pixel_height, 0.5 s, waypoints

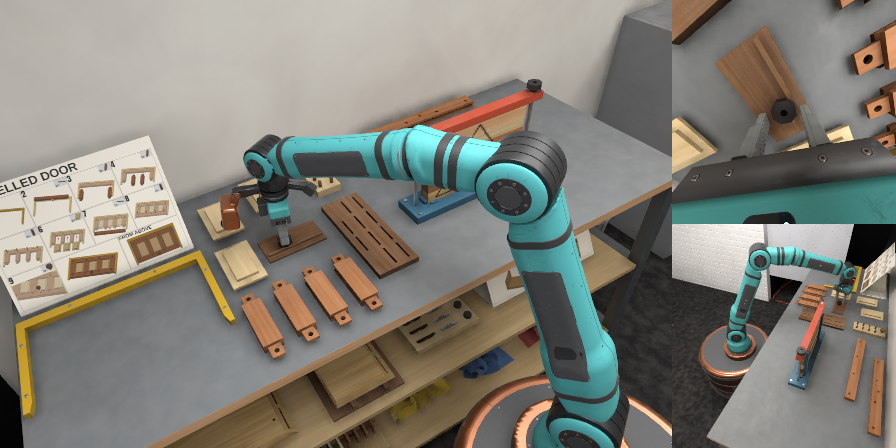R -203 866 965, 0 100 0, 21 0 -98, 44. Base. Camera 915, -5 66 75, 100 8 0

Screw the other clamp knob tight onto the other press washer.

R283238029500501501500 B500500500
